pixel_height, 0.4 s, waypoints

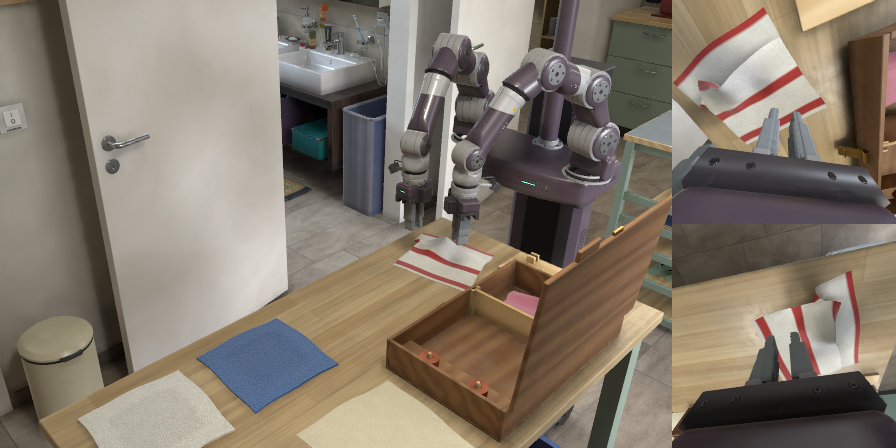R 207 850 1580, 2 100 -4, 72 1 69, 20. L 316 847 1500, -1 100 0, 22 0 -98, 18. Base. Camera 953, 0 47 88, 100 0 0

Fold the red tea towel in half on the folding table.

R410225099501500502500 L452241100499552500500 B500500500
